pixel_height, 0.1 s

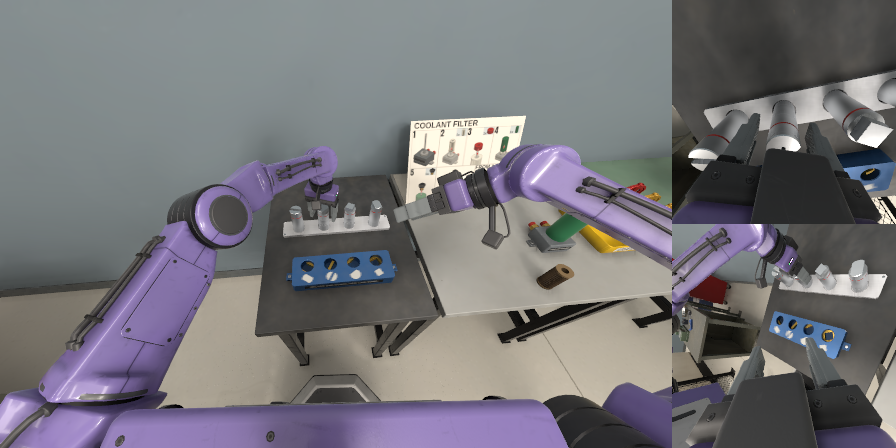R 154 353 319, -70 68 21, 67 52 52, 60. L -43 565 507, 0 100 0, 96 0 -29, 66. Camera 637, 0 77 64, 100 0 0

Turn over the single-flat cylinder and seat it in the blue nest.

R408213283 L322213072500500500460
